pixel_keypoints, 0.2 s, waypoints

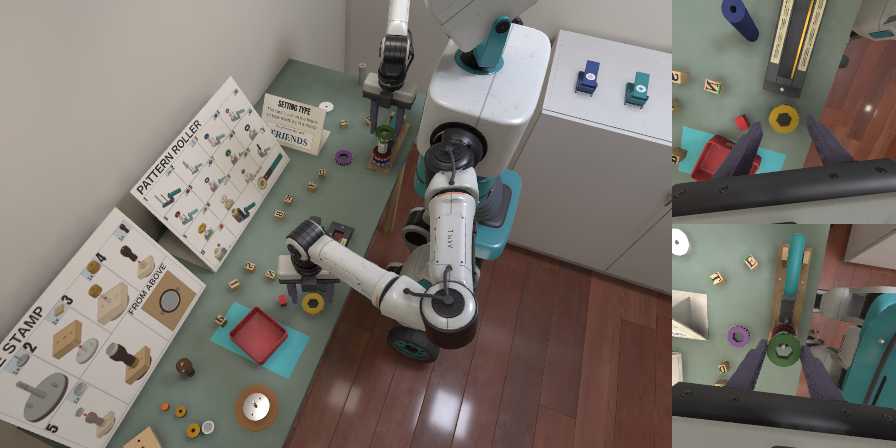R 137 -258 1258, 0 55 83, 92 32 -21, 55. L -56 174 1073, 0 55 83, 100 -2 1, 72. Base. Camera 1859, 0 -55 -83

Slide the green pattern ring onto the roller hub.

R552310500537356499558365501 L473572500495607501456608500
